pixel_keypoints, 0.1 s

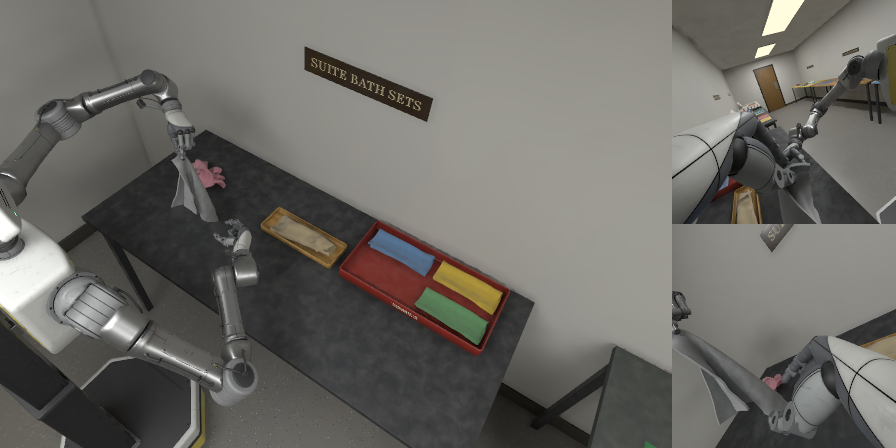R -397 16 1539, -82 -28 50, 54 -67 52, 27, tips 14 21 134, 16 81 136, 7 47 80, -11 43 71. L -516 -229 1468, -3 92 38, -72 -29 63, 0, tips 17 -41 135, 18 -57 136, 7 -48 68, -11 -46 60. Base. Camera 1433, 6 -64 -77

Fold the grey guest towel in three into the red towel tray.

R411522502381511499390499500t500500500i500500500m500499500r500500500 L341342498343396498346398498t503476491i505524489m500500501r500500500 B500500500
